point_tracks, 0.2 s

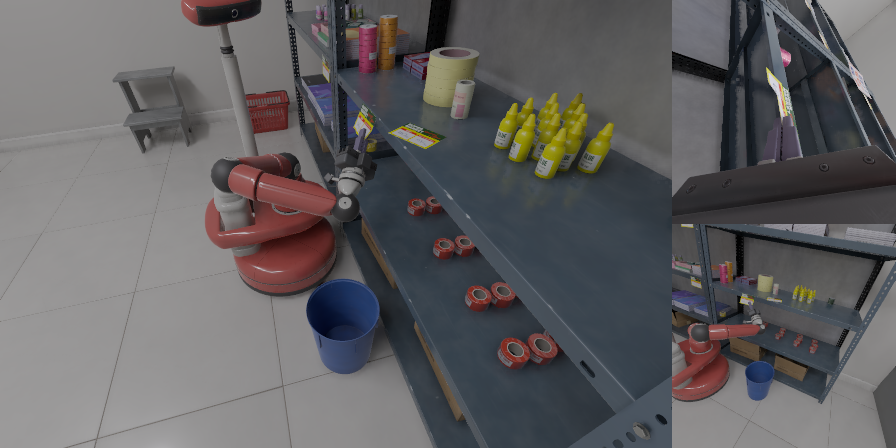R 78 -252 908, 24 -94 25, -76 -34 -56, 0. Camera 1172, -4 -75 -66
0: (353.1, 171.5, 0.878)
1: (365.3, 134.9, 0.914)
2: (360.2, 131.3, 0.902)

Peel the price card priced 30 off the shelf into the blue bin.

0: (346.9, 168.4, 0.867)
1: (362.5, 134.9, 0.911)
2: (358.2, 130.3, 0.899)
